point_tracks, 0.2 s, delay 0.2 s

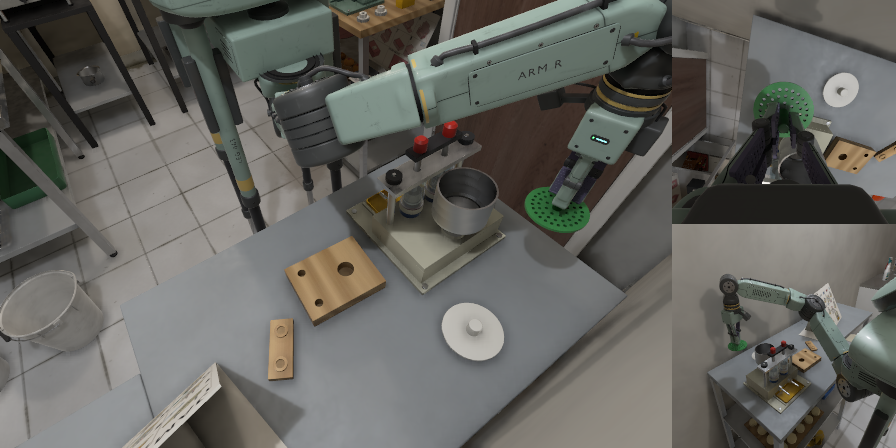R 329 -45 515, 6 62 78, -66 62 -44, 11. Base. Camera 609, -6 -62 -78
0: (610.9, 120.2, 0.421)
1: (570.3, 185.2, 0.521)
2: (562.0, 197.9, 0.508)
base: (0.000, 0.000, 0.000)

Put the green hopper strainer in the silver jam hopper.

0: (522.2, 90.7, 0.440)
1: (497.1, 160.6, 0.539)
2: (490.8, 168.0, 0.530)
